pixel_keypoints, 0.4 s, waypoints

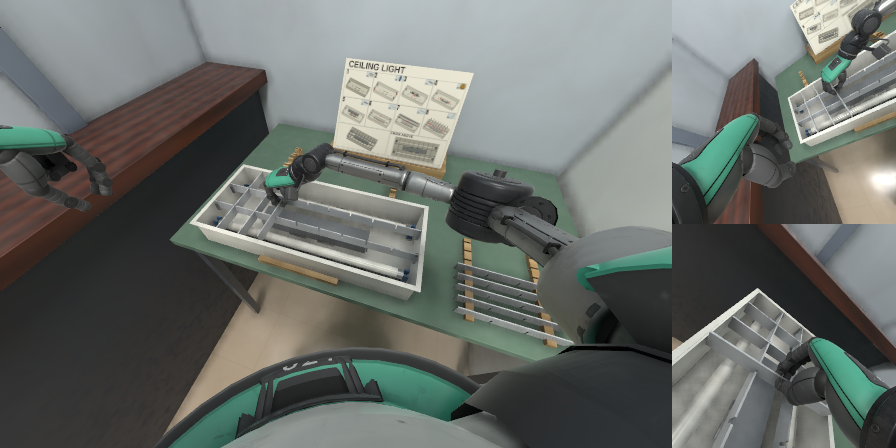R -163 -62 660, -12 56 82, -93 -34 10, 0, tips 16 42 123, 23 53 125, 7 53 124, -11 43 56, -22 42 51. L -385 -45 350, -1 61 79, -15 78 -60, 18, tips 15 -30 124, 24 -63 125, 6 -64 125, -10 -40 66, -21 -40 59. Base. Head -12 51. Camera 593, 1 -61 -79

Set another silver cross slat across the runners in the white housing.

R441421506447469503441466502t507537477i496478489m498481489r500500500l501500500 L165344501246467505263444497t500501500i500500500r500500499l500500500 B500500500
